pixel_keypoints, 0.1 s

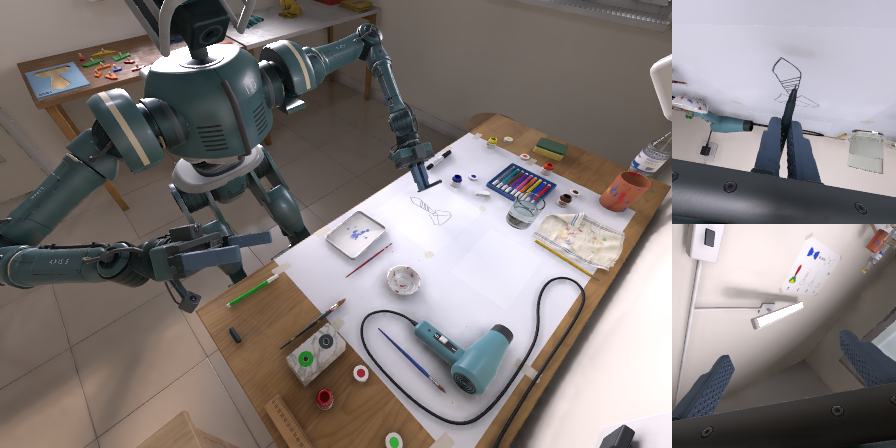R -129 31 455, 97 -16 -15, 13 -14 98, 110. L 262 -113 913, 31 95 -6, 92 -29 26, 9. Base. Camera 674, 0 -66 -75

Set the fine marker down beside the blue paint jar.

R367528576424473652441500616 L573386500589441499583443501 B500500500
